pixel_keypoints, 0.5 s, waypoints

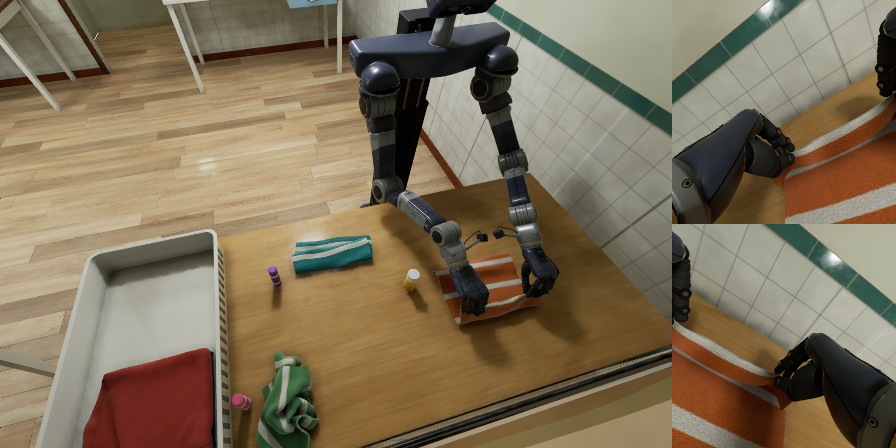R 416 247 886, 24 85 48, 23 43 -87, 1, tips 16 39 124, 22 55 127, 4 55 125, -12 47 121, -28 49 109. L 592 209 913, 1 90 44, -23 -42 88, 0, tips 17 -36 124, 23 -52 126, 5 -51 125, -12 -48 122, -28 -49 110. Base. Camera 1733, -1 -59 -80

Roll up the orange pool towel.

R634589529634630523636634533t503530485i498479490m501492495r500500500 L698563527685607526689613527t503469485i496520491m500509495r500500500l500499500
